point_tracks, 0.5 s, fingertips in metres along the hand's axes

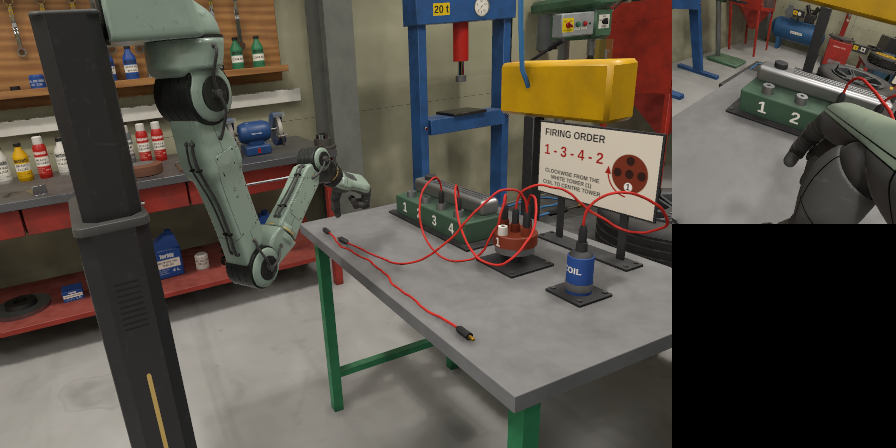R 47 -47 1553, 1 74 67, 92 -28 29, 46, tips 19 12 148, 20 101 148, 8 52 90, -14 49 79. Base. Camera 575, -8 -94 -32
0: (350.7, 176.4, 1.473)
1: (340.6, 210.7, 1.543)
2: (360.0, 205.0, 1.563)
3 thumb: (0.019, 0.012, 0.148)
4 index: (0.020, 0.101, 0.148)
5 middle: (0.008, 0.052, 0.090)
6 ring: (-0.014, 0.049, 0.079)
base: (0.000, 0.000, 0.000)

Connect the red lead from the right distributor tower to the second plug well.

0: (350.1, 195.1, 1.519)
1: (341.0, 230.3, 1.578)
2: (359.3, 224.1, 1.602)
3 thumb: (0.019, 0.012, 0.147)
4 index: (0.020, 0.101, 0.149)
5 middle: (0.008, 0.052, 0.089)
6 ring: (-0.014, 0.048, 0.079)
